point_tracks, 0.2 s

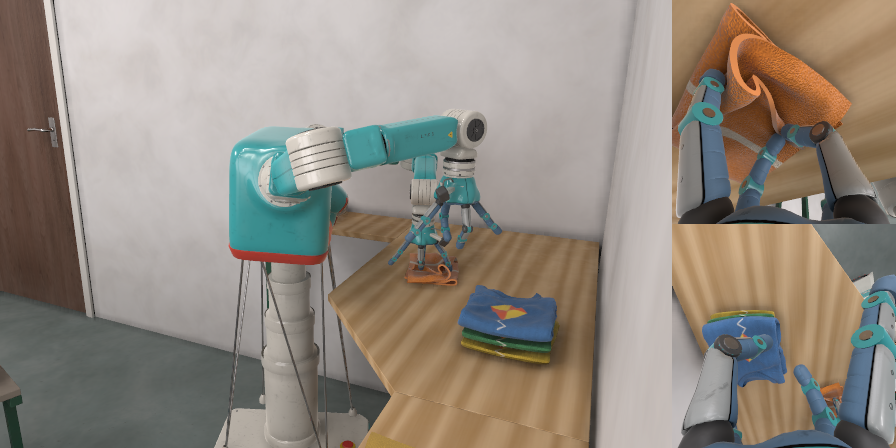R 229 29 1072, -1 96 28, -27 -27 93, 35, tips 0 -24 123, 94 0 111, 0 24 123, -95 0 110. L 234 114 1511, 2 92 38, -23 38 -90, 0, tips 0 5 120, 76 0 122, 0 -8 120, -84 0 119. Base. Camera 564, 0 -96 -28
0: (457.2, 177.4, 1.039)
1: (459.5, 242.3, 1.046)
2: (446.4, 234.1, 1.097)
3: (0.000, -0.024, 0.123)
4: (0.094, 0.000, 0.111)
5: (0.000, 0.024, 0.123)
6: (-0.095, 0.000, 0.110)
10: (422.1, 224.3, 1.465)
11: (420.0, 266.4, 1.502)
12: (420.7, 263.1, 1.520)
13: (0.000, 0.005, 0.120)
14: (0.076, 0.000, 0.122)
15: (0.000, -0.008, 0.120)
16: (-0.084, 0.000, 0.119)
base: (0.000, 0.000, 0.000)

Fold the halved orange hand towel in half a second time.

0: (457.1, 177.4, 1.039)
1: (459.4, 242.3, 1.047)
2: (446.3, 234.1, 1.097)
4: (0.097, 0.000, 0.107)
5: (0.000, 0.023, 0.123)
6: (-0.096, 0.000, 0.108)
10: (421.4, 223.8, 1.455)
11: (419.5, 265.8, 1.494)
12: (420.2, 262.4, 1.512)
13: (0.000, -0.014, 0.104)
14: (0.075, 0.000, 0.122)
15: (0.000, 0.021, 0.095)
16: (-0.085, 0.000, 0.118)
